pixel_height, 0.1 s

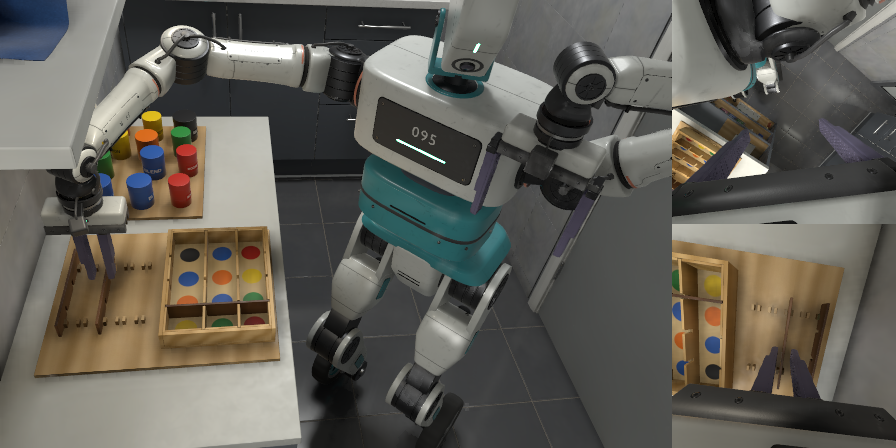R -362 838 722, 0 100 0, -99 0 -14, 23. L 336 578 642, 0 100 0, 80 0 -59, 128. Base. Camera 911, 6 68 73, 100 -9 0

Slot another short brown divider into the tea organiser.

R101271070500499500500
